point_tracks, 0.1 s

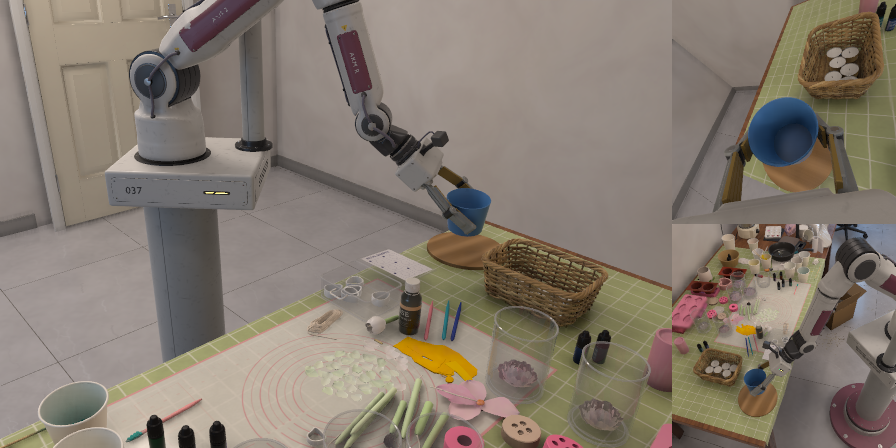R 282 -25 1181, 74 65 15, -37 58 -72, 86. Camera 557, 3 -91 -41
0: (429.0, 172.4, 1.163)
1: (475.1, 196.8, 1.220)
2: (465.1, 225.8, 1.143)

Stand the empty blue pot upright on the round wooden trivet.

0: (431.9, 187.4, 1.189)
1: (473.6, 212.7, 1.251)
2: (470.8, 236.8, 1.168)
